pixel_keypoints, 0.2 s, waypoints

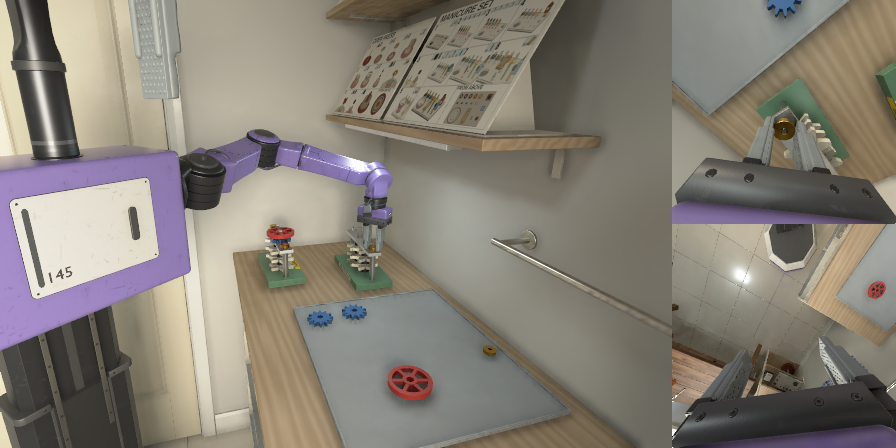R -148 -84 226, -1 95 30, 55 -25 80, 94. L 115 65 1215, -1 95 31, -86 -17 48, 29. Base. Camera 572, 1 -95 -30

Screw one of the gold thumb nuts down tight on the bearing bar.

R194061498123271498330285499 L538474499528527504544533494 B500500500
